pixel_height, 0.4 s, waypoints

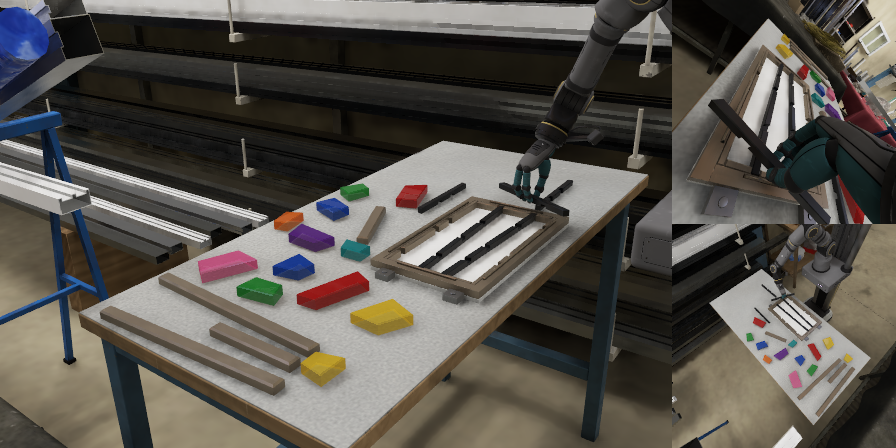R 378 516 1313, 0 100 1, -89 0 -46, 7, tips 13 27 104, 18 46 105, 3 46 106. Base. Camera 575, -2 39 92, 100 4 0

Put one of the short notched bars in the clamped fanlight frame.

R498205058500426500493t501512496i499493497m501495498 B500500500
